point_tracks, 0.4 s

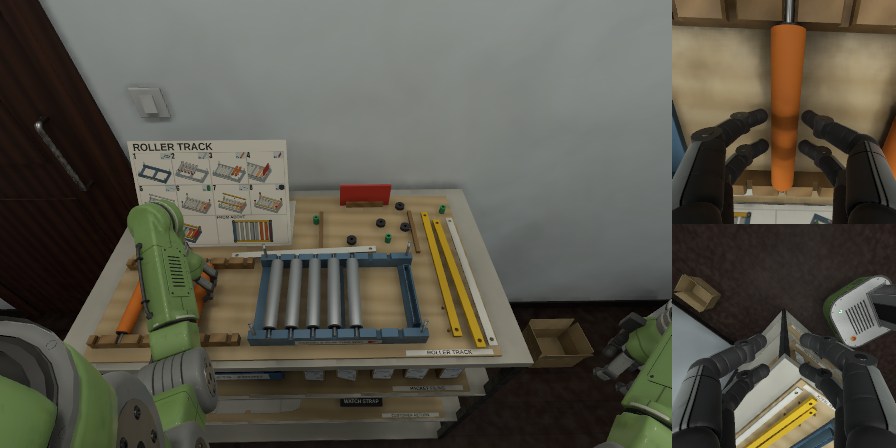R 512 264 605, 0 68 73, -72 51 -48, 34, tips 18 -25 147, 18 24 146, -18 24 146, -18 -24 146. L -345 167 821, 0 68 73, -100 2 -1, 34, tips 18 25 147, 18 -25 147, -18 -25 146, -18 25 146. Base. Head 14 47. Camera 1647, 0 -68 -73
0: (662.8, 339.9, 0.517)
1: (619.5, 357.3, 0.617)
2: (610.3, 378.3, 0.592)
3: (0.018, -0.025, 0.147)
4: (0.018, 0.024, 0.146)
5: (-0.018, 0.024, 0.146)
6: (-0.018, -0.024, 0.146)
10: (179.2, 261.8, 0.733)
11: (185.1, 290.7, 0.821)
12: (207.1, 290.1, 0.822)
13: (0.018, 0.025, 0.147)
14: (0.018, -0.025, 0.147)
15: (-0.018, -0.025, 0.146)
16: (-0.018, 0.025, 0.146)
base: (0.000, 0.000, 0.000)
head: (0.244, 0.822)

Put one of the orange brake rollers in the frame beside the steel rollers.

0: (662.9, 340.1, 0.516)
1: (619.6, 357.4, 0.617)
2: (610.3, 378.4, 0.592)
4: (0.018, 0.025, 0.146)
5: (-0.018, 0.025, 0.146)
6: (-0.018, -0.025, 0.146)
10: (180.7, 264.9, 0.740)
11: (186.4, 293.2, 0.828)
12: (208.2, 292.6, 0.829)
13: (0.018, 0.025, 0.146)
15: (-0.018, -0.024, 0.146)
